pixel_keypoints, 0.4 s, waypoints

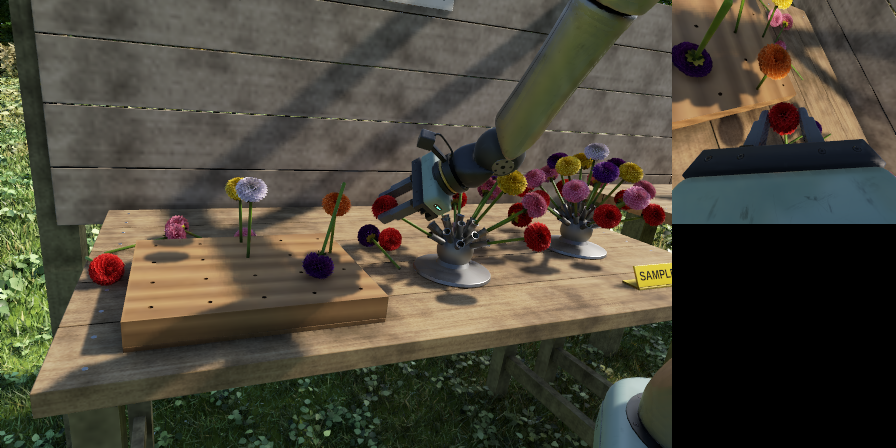R 94 -32 822, -74 37 57, 8 -78 62, 41. Base. Camera 349, 8 -95 -30

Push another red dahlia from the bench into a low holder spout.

R615443515559500516559466511 B500500500
